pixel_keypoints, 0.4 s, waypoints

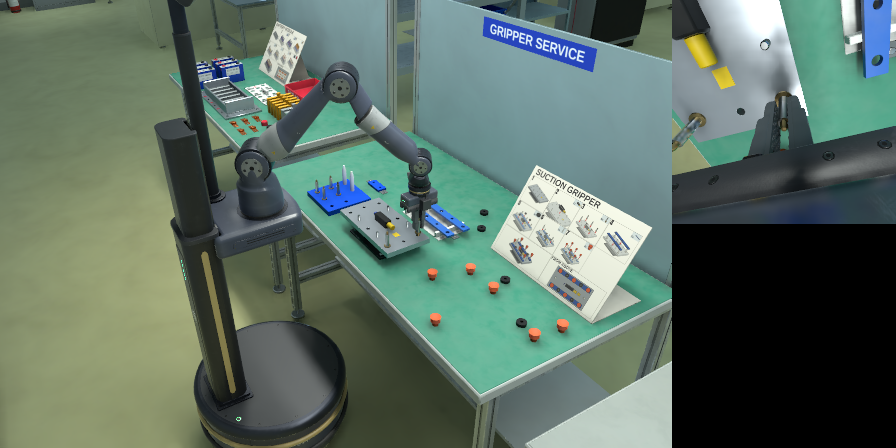R 263 3 1896, 5 84 54, 88 -29 38, 11. Base. Camera 1140, -5 -84 -54

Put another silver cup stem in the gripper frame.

R582455503578505504583503502 B500500500
